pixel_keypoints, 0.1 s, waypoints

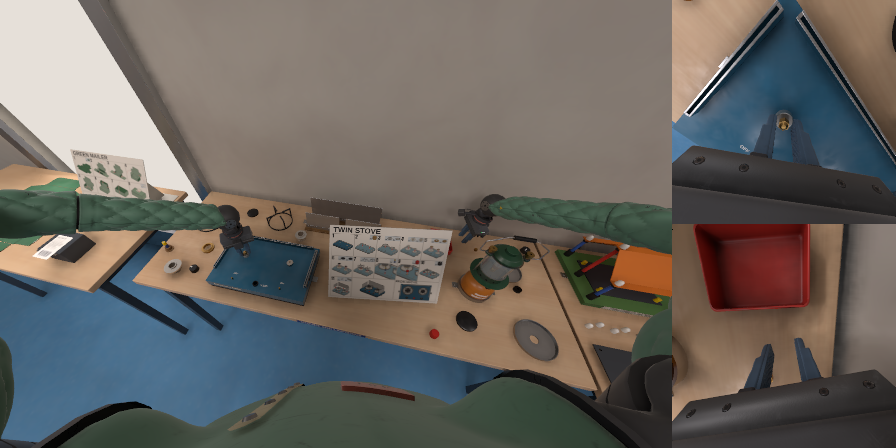R 584 62 1028, -14 64 75, 4 -76 65, 30. L -381 115 934, 0 66 75, 92 -29 25, 21. Base. Head -4 49. Camera 859, 0 -65 -76

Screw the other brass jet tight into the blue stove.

R641493501627525501624512501 L399513500412535506404545493 B500500500 E501498
